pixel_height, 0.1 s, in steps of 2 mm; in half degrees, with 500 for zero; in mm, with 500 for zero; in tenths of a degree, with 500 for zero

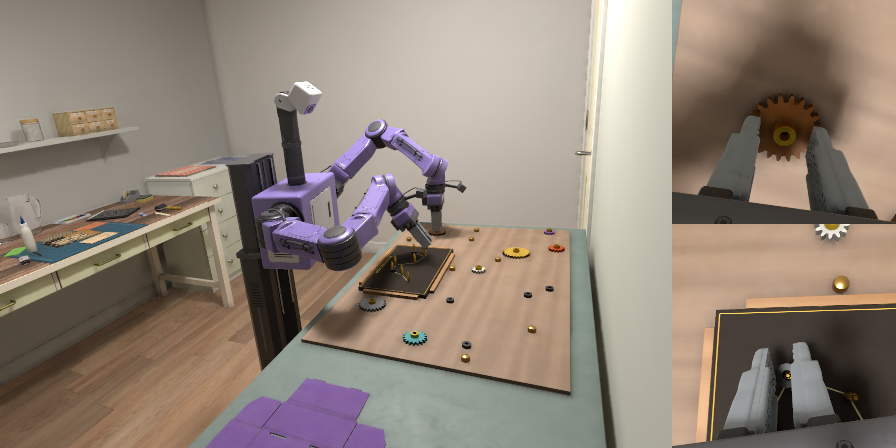R 221 486 1240, 54 82 -17, -31 0 -95, 17. L 302 517 1463, 0 100 0, -31 0 -95, 38. Base. Camera 1356, -3 31 95, 99 11 0

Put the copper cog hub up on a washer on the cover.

R425243431500500500483 L436226416 B500500500
